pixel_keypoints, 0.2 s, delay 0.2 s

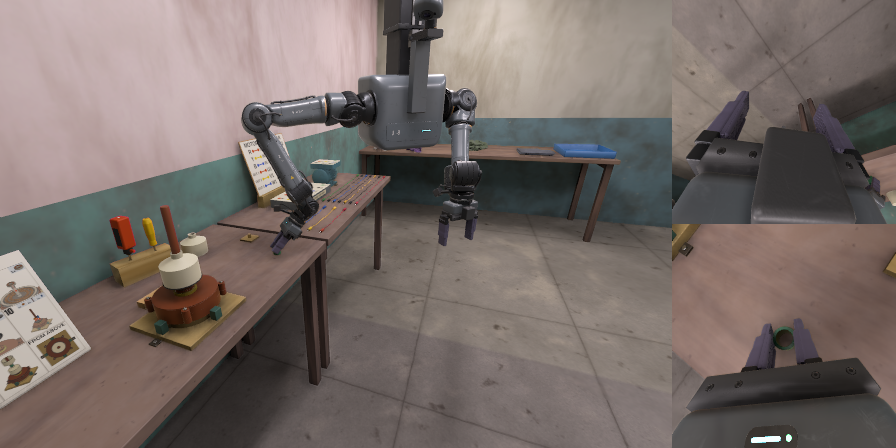R -236 93 1211, -61 79 8, -34 -35 87, 28. L 380 45 985, 3 93 38, -93 17 -34, 94. Base. Camera 1374, -3 -92 -38

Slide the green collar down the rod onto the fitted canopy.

R446484442428524451427521431 L623466499 B500500500
